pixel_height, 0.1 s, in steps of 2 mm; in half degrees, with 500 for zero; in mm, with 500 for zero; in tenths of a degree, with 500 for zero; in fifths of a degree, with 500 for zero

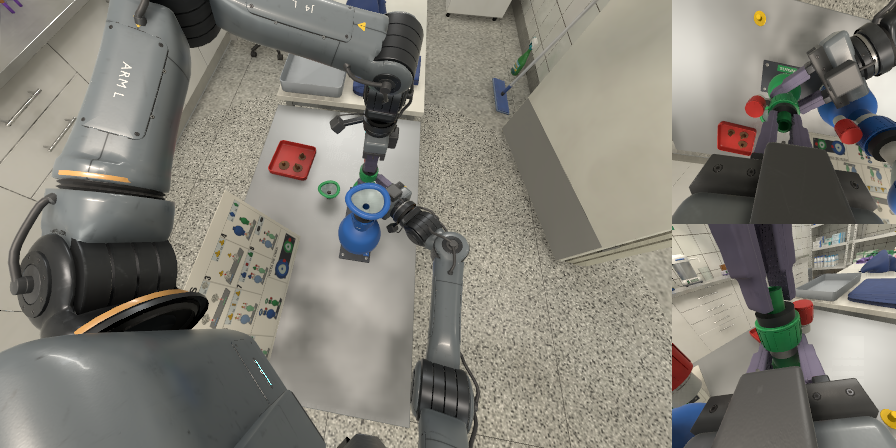R 91 584 381, -60 14 79, 79 0 61, 38. L 89 510 383, 0 100 0, -15 0 -99, 20. Base. Head 49 67. Camera 1507, 0 92 39, 100 0 0

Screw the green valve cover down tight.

R367179461500500500462 L370162499500553500480 B500500500 E499500
